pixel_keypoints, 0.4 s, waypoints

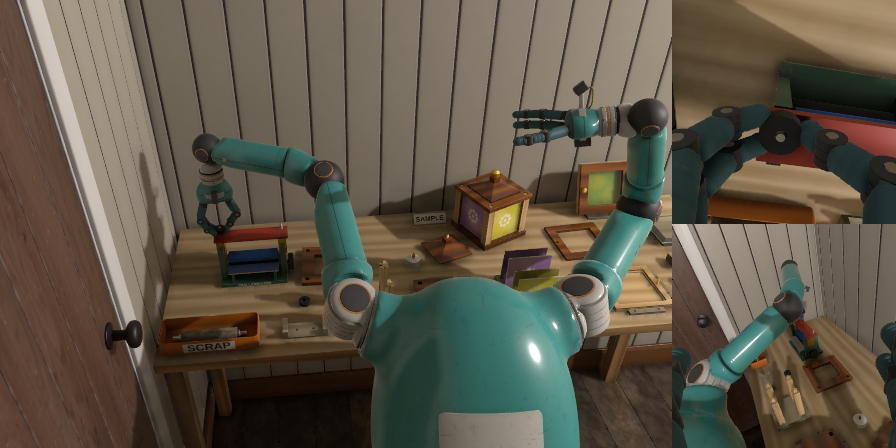R 375 -191 1259, -95 6 29, 24 -43 87, 126, tips 0 -75 146, 12 74 147, -12 74 147. L -302 9 1620, 3 81 58, 98 -13 14, 18, tips 0 17 144, 12 -17 146, -12 -17 146. Base. Camera 1878, -3 -81 -58

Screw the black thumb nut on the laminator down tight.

R745349500 L377447498386507493380502503t500469483i500524489m500525488 B500500500
